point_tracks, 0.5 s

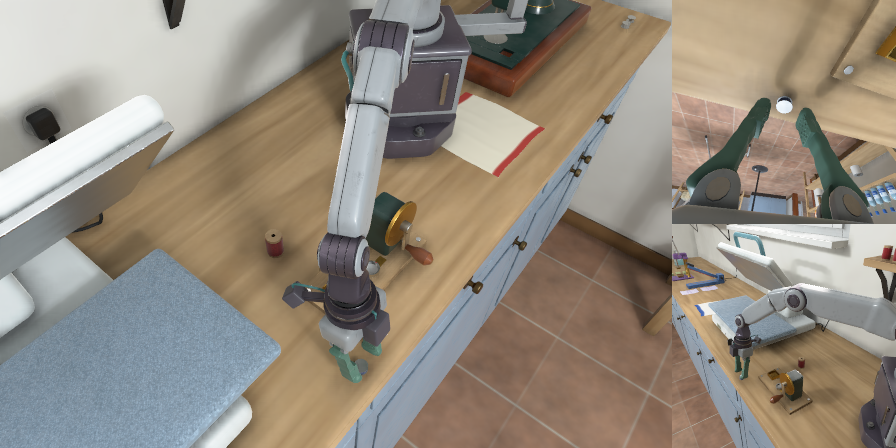R 35 187 727, 12 71 70, 60 -61 51, 34. Camera 1569, 0 -65 -76
0: (351.5, 305.6, 0.643)
1: (349.0, 371.2, 0.713)
2: (371.0, 342.4, 0.740)

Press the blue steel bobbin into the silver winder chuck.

0: (351.1, 312.5, 0.654)
1: (348.6, 376.5, 0.724)
2: (370.4, 348.0, 0.752)
